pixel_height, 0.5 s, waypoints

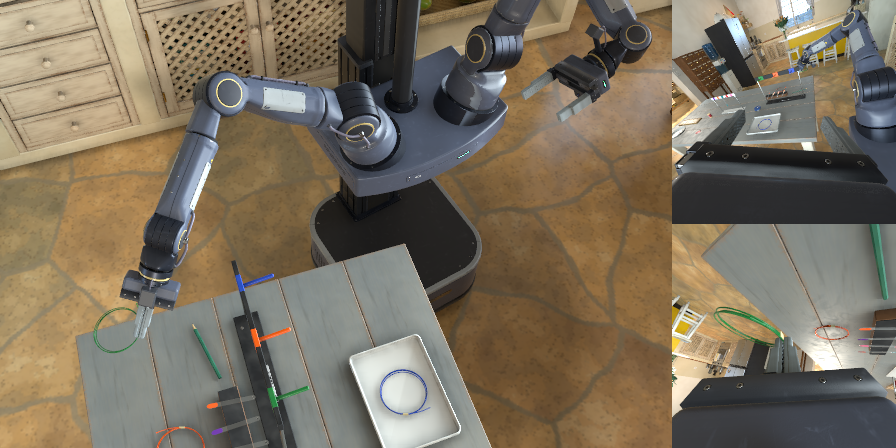R -425 1529 708, -30 72 -62, 95 27 -15, 1. L 414 1253 1084, -82 24 -52, -41 39 83, 110. Base. Camera 1668, -1 84 54, 100 1 0

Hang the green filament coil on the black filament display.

R155280265527464548499 L544102415500500500500 B500500500
